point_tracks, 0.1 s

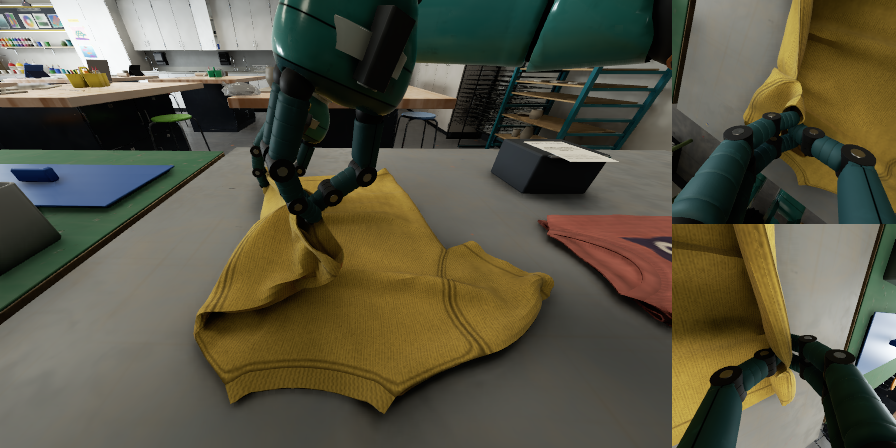R -113 -80 381, -54 72 43, -83 -36 -43, 0, tips 0 -6 146, 12 5 147, -12 6 148. L -32 -18 197, -36 76 54, 86 5 50, 0, tips 0 13 142, 12 7 143, -12 9 142. Base. Head 0 35. Camera 198, 0 -82 -57
0: (302.2, 109.8, 0.329)
1: (274.1, 178.8, 0.385)
2: (262.9, 173.5, 0.377)
3: (0.000, -0.006, 0.146)
4: (0.012, 0.005, 0.147)
5: (-0.012, 0.006, 0.148)
10: (354.5, 37.4, 0.132)
11: (309.5, 203.2, 0.202)
12: (288.1, 200.9, 0.192)
13: (0.000, 0.013, 0.142)
14: (0.012, 0.007, 0.143)
15: (-0.012, 0.009, 0.142)
base: (0.000, 0.000, 0.000)
head: (0.001, 0.611)

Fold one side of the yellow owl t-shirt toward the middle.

0: (311.6, 114.1, 0.335)
1: (277.1, 179.3, 0.386)
2: (266.5, 173.1, 0.377)
3: (0.000, 0.024, 0.127)
4: (0.012, -0.018, 0.134)
5: (-0.012, -0.019, 0.134)
10: (366.5, 51.0, 0.138)
11: (316.1, 208.4, 0.206)
12: (295.6, 206.2, 0.195)
13: (0.000, -0.004, 0.133)
14: (0.012, 0.021, 0.134)
15: (-0.012, 0.019, 0.135)
